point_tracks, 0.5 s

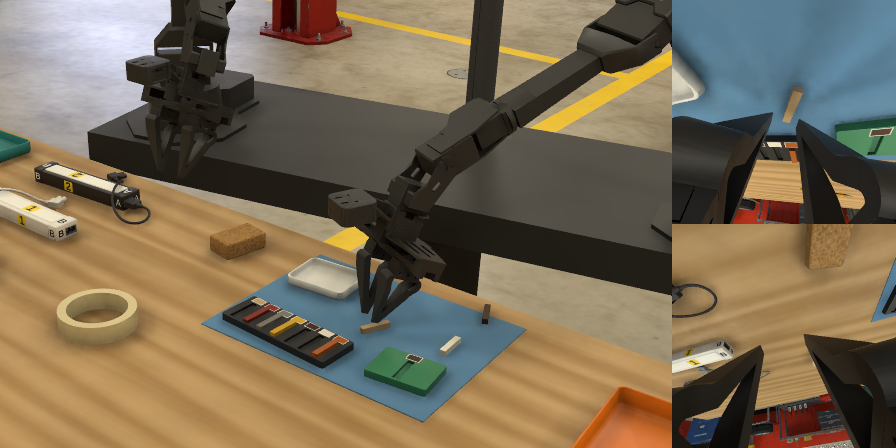R -233 -82 1416, -27 96 8, 78 27 -56, 40. L 44 106 1252, -38 90 22, 46 39 -79, 24. Camera 657, 3 -90 -43
0: (191.9, 82.7, 1.406)
1: (155.2, 160.2, 1.432)
2: (184.5, 170.2, 1.399)
10: (408.1, 221.8, 1.225)
11: (378.7, 316.2, 1.235)
12: (361.5, 300.1, 1.270)

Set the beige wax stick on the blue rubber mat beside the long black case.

0: (191.9, 82.7, 1.406)
1: (155.3, 160.2, 1.432)
2: (184.5, 170.2, 1.399)
10: (410.3, 224.7, 1.226)
11: (380.8, 319.0, 1.236)
12: (363.7, 302.6, 1.271)
